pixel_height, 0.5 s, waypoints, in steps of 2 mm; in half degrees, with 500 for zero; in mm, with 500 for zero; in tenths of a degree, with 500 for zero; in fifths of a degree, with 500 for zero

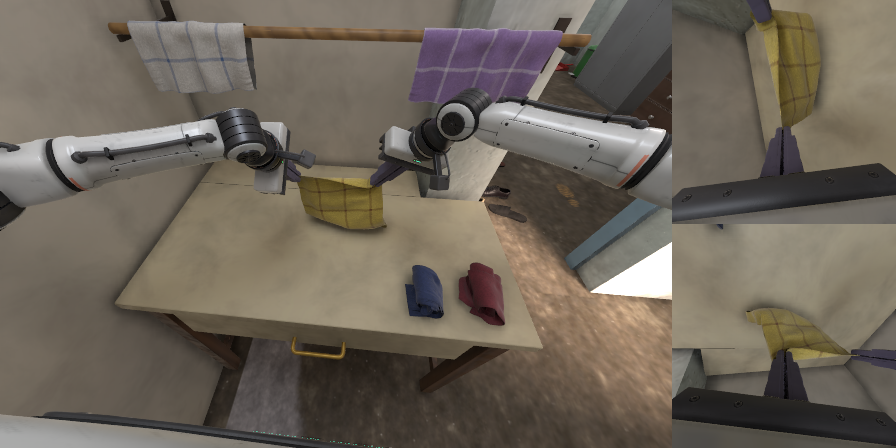R 100 391 486, -36 83 43, -93 -36 -7, 2. L -103 393 503, 14 77 62, -8 63 -77, 2. Base. Head 6 49. Camera 1358, 0 75 66, 100 0 0

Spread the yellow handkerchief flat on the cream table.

R373212452494500501503 L292208451493500501498 B500500500
